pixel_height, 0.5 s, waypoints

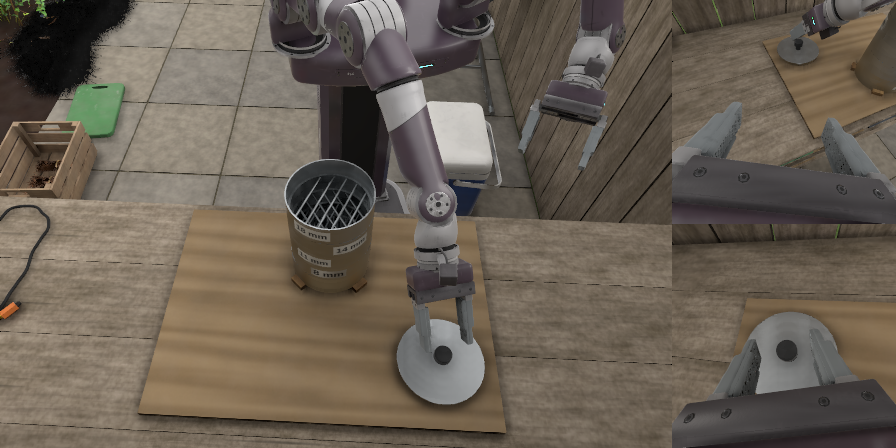R 183 730 296, 14 69 -71, -98 0 -20, 58. L 394 620 600, -36 57 -74, -84 14 52, 94. Camera 826, 1 81 58, 100 -1 0

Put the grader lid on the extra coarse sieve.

R443351055 L552153206
